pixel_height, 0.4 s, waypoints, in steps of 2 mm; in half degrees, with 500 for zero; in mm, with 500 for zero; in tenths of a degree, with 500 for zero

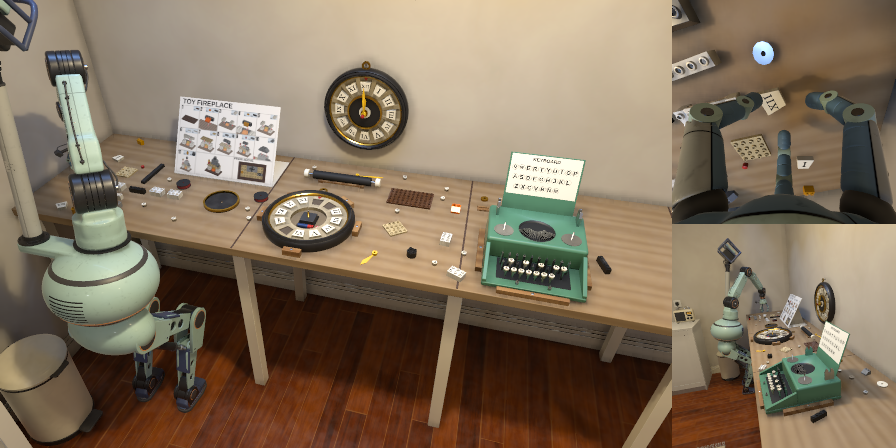R -977 1021 1724, -6 100 2, -47 -4 88, 56, tips 0 -36 147, 31 18 146, -31 18 147. Base. Camera 1858, -1 60 80, 100 2 0

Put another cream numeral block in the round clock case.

R088171413505412498501t500500500i500500500m500500500 B500500500
